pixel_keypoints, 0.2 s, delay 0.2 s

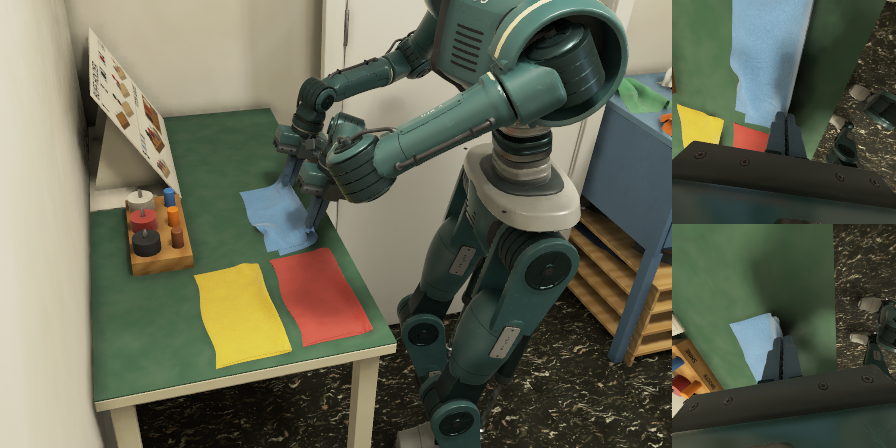R -107 -98 1524, -32 83 44, 90 12 43, 2. L -49 -4 1384, -33 83 45, 89 13 43, 2. Base. Camera 1583, 4 -83 -55

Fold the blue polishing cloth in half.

R473367507453437508459438506 L501426507484501506478500508
